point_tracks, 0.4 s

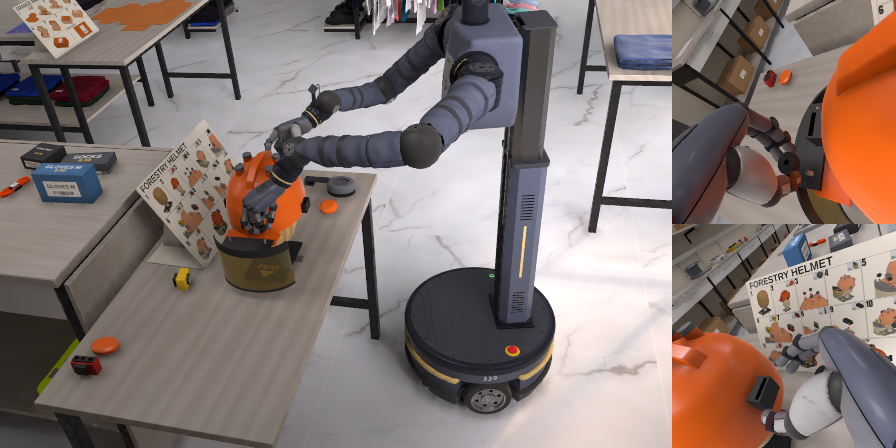R -158 -203 1886, -16 90 -41, -97 -5 25, 50, tips 15 14 125, 23 80 126, 7 79 125, -10 40 66, -21 39 60. L -188 5 1630, 3 82 56, 94 -22 27, 17, tips 15 -30 124, 23 -63 125, 5 -62 125, -10 -43 56, -22 -42 51. Base. Camera 1163, -9 -81 -58
0: (288.4, 118.7, 1.935)
1: (292.2, 153.4, 1.877)
2: (269.3, 152.8, 1.894)
3: (0.015, 0.014, 0.125)
4: (0.023, 0.080, 0.126)
5: (0.007, 0.079, 0.125)
6: (-0.010, 0.040, 0.066)
7: (-0.021, 0.039, 0.060)
10: (255.6, 184.1, 1.562)
11: (267.4, 223.5, 1.635)
12: (253.0, 226.8, 1.625)
13: (0.015, -0.030, 0.124)
14: (0.023, -0.063, 0.125)
15: (0.005, -0.062, 0.125)
16: (-0.010, -0.043, 0.056)
17: (-0.022, -0.042, 0.051)
base: (0.000, 0.000, 0.000)

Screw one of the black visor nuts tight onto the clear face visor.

0: (286.9, 126.5, 1.925)
1: (290.6, 161.3, 1.866)
2: (267.6, 160.6, 1.883)
10: (255.5, 184.3, 1.562)
11: (264.6, 224.3, 1.633)
12: (255.8, 226.3, 1.627)
13: (0.017, -0.051, 0.117)
14: (0.022, -0.052, 0.121)
15: (0.005, -0.052, 0.121)
